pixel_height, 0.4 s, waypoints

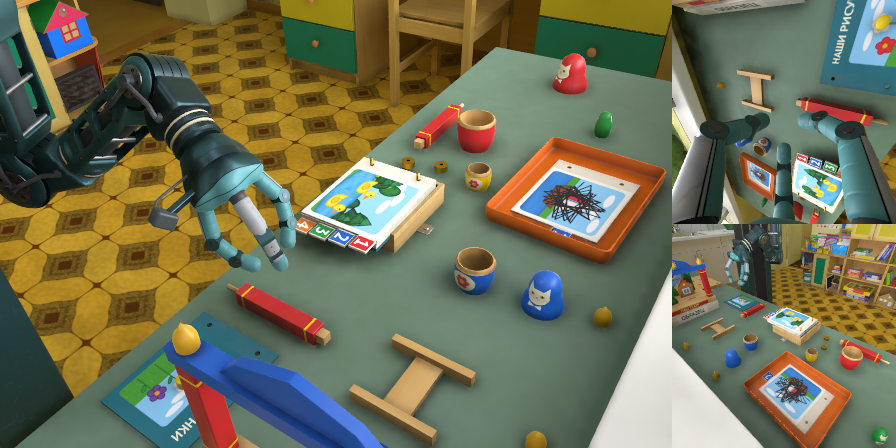R -114 488 558, 40 89 -19, -38 35 85, 40, tips 0 -28 152, 24 14 153, -25 14 153. Base. Camera 670, -5 63 78, 100 7 0

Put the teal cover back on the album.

R188335088524506547501t500500500i500500500m500500500
